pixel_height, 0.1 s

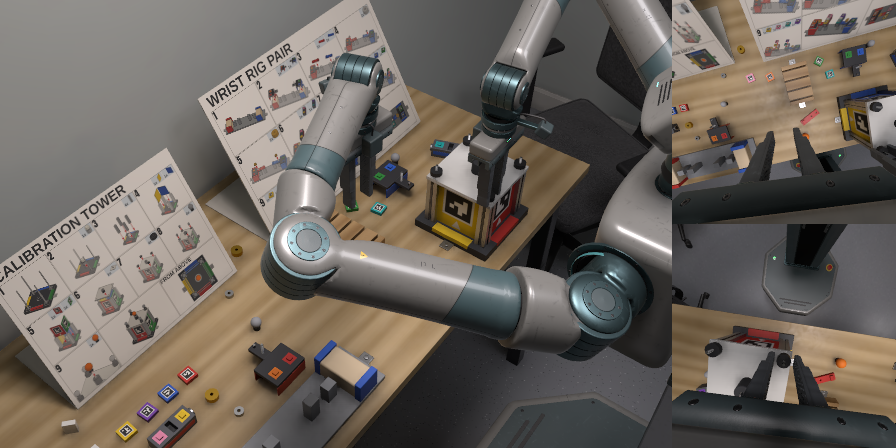R 277 1113 1167, 0 100 0, -62 0 -79, 34. L 14 1017 1072, 0 100 0, 71 0 71, 34. Base. Camera 1275, -2 71 70, 100 3 0

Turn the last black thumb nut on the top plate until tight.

R488193162500428500500 L357194258 B500500500
